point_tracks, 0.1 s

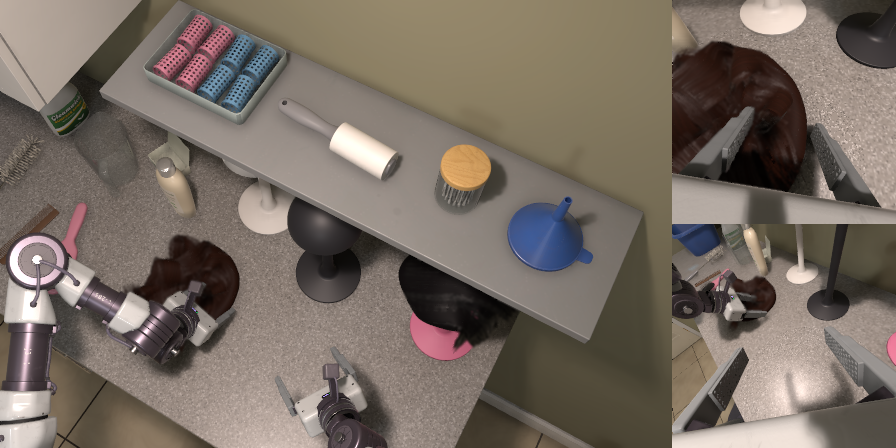R -50 267 1260, -37 -36 86, 88 -43 20, 104. L -266 169 1517, 32 -23 92, 77 63 -11, 76. Camera 1473, -1 -43 -90
0: (331.6, 406.8, 1.157)
1: (277.4, 384.7, 1.247)
2: (337.4, 352.7, 1.272)
10: (186.1, 318.7, 1.407)
11: (230.8, 313.5, 1.511)
12: (198.4, 285.4, 1.522)

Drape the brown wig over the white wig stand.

0: (331.7, 406.6, 1.157)
1: (277.4, 384.5, 1.247)
2: (337.5, 352.5, 1.272)
10: (186.6, 319.8, 1.412)
11: (231.4, 314.2, 1.516)
12: (198.8, 286.6, 1.528)
